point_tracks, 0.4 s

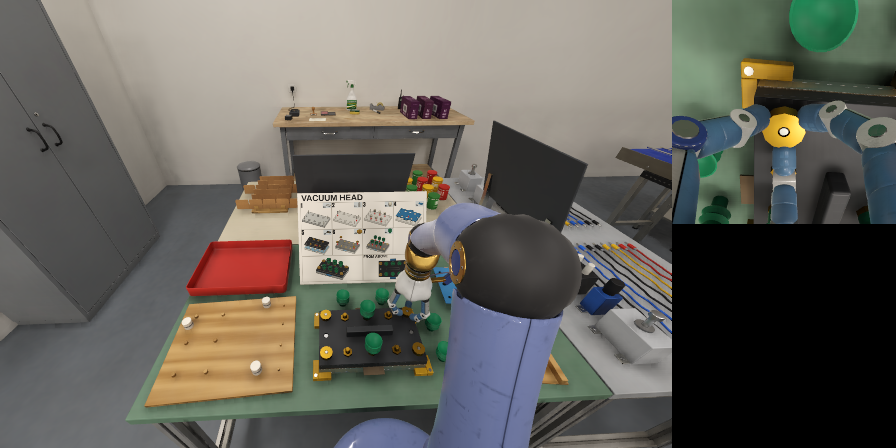R 195 238 701, 0 81 58, -39 54 -75, 23, tips 0 -19 146, 17 10 146, -17 10 146. Base. Head -3 36. Camera 665, 0 -81 -58
0: (413.9, 279.7, 0.631)
1: (407.5, 303.4, 0.718)
2: (404.7, 315.9, 0.685)
3: (0.000, -0.019, 0.146)
4: (0.017, 0.010, 0.146)
5: (-0.017, 0.010, 0.146)
base: (0.000, 0.000, 0.000)
head: (-0.050, 0.624)

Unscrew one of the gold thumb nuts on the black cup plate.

0: (414.4, 279.1, 0.631)
1: (408.9, 303.0, 0.716)
2: (404.1, 314.7, 0.686)
3: (0.000, -0.021, 0.146)
4: (0.018, 0.011, 0.146)
5: (-0.018, 0.010, 0.146)
